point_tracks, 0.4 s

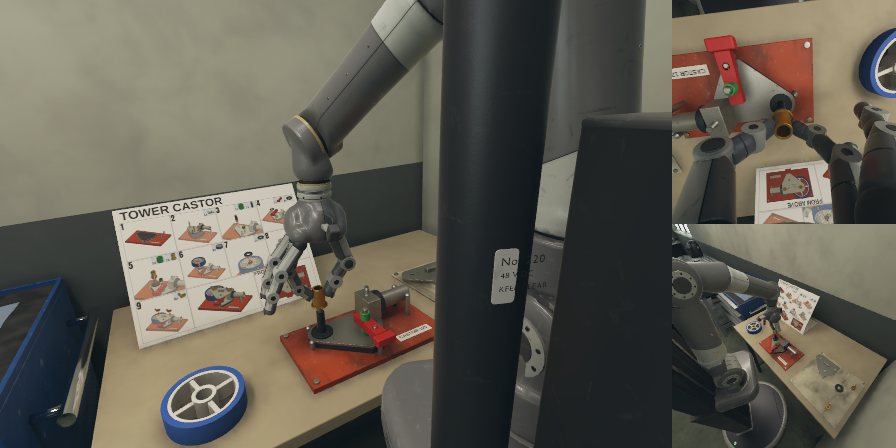R -35 122 656, 2 96 28, -95 10 -30, 17, tips 0 -22 175, 30 95 176, 0 18 177, -30 94 176. Base. Camera 435, -6 -95 -31
0: (314.6, 226.8, 0.622)
1: (326.0, 285.8, 0.662)
2: (307.2, 288.9, 0.651)
3: (0.000, -0.022, 0.175)
4: (0.030, 0.095, 0.176)
5: (0.000, 0.018, 0.177)
6: (-0.030, 0.094, 0.176)
base: (0.000, 0.000, 0.000)

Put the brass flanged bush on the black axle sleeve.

0: (315.5, 235.0, 0.626)
1: (323.1, 293.7, 0.664)
2: (311.7, 295.7, 0.657)
3: (0.000, -0.009, 0.170)
5: (0.000, -0.001, 0.170)
